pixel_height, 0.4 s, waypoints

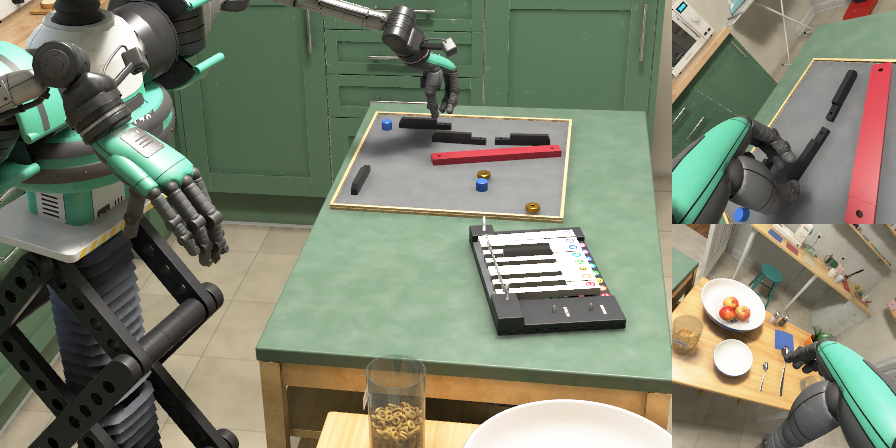R -207 576 1098, 1 100 0, 89 -1 -45, 96, tips 15 -12 123, 21 106 124, 4 106 125, -13 107 122, -28 104 102. L 172 825 2077, 1 100 0, -66 1 -75, 20, tips 15 -30 124, 24 -64 126, 7 -64 126, -10 -40 66, -21 -39 60. Base. Camera 915, -2 46 89, 100 4 0

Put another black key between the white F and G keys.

Rt500500500 L428098075500447500499t500500500i500500500m500500500r500500500l500499499 B500500500
